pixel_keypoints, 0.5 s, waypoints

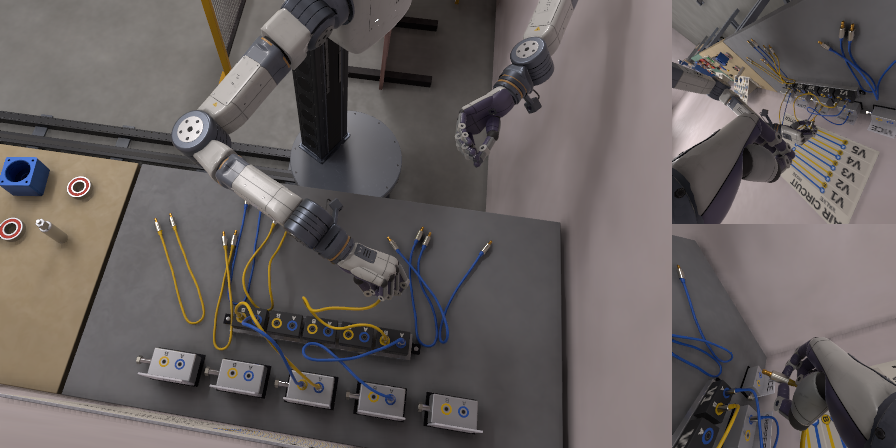R 100 145 990, 25 82 51, 93 -6 -36, 1, tips 16 35 106, 18 57 108, 6 45 62, -10 43 56, -22 42 51. L 276 -127 974, -15 90 -41, 85 -10 -52, 0, tips 14 -46 122, 22 -51 126, 4 -49 125, -13 -51 122, -28 -53 109. Base. Camera 1184, -1 -38 -92

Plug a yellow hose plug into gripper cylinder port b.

R537596508545682471553680478t501511495i502490494m500500500r500500500l501500500 L642327500648400498634402502t504478489i497516493m501505497r500499500l500500500 B500500500
